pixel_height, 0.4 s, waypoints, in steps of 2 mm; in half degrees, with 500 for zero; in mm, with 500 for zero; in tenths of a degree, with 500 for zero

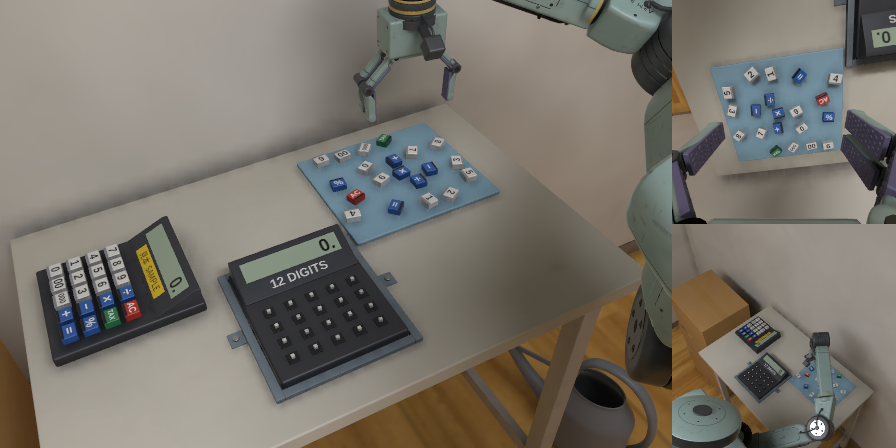R 86 511 829, 0 100 0, -95 0 -31, 116. Base. Camera 1510, -3 67 74, 100 4 0

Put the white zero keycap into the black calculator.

R386129468500549500444 B500500500
